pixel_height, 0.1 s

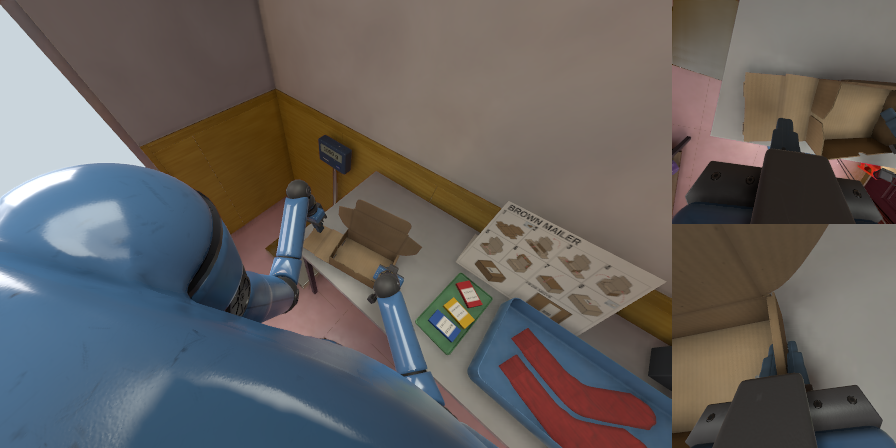R 210 830 347, 27 79 54, 85 7 -52, 13. L -64 747 499, 25 97 1, 81 -21 -55, 0. Base. Camera 857, 0 82 57, 100 0 0

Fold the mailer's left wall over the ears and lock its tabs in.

R389271025506500507493 L310221097496502485500
